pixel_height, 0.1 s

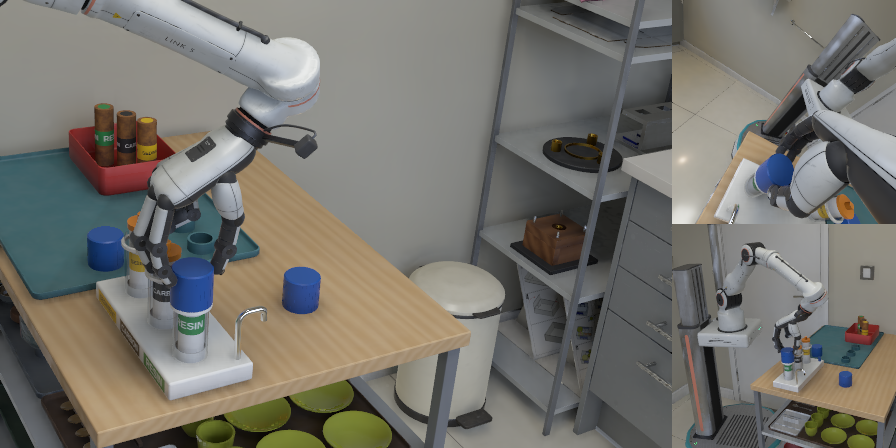R -136 740 1281, 1 100 -2, -92 0 -40, 49, tips 19 31 176, 34 102 178, 9 101 178, -14 60 80, -31 59 72. Base. Camera 915, 4 46 89, 100 -8 0

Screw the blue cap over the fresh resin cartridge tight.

R193266174502546499485t506533491i498482496m499486495r500500500l501500501 B500500500
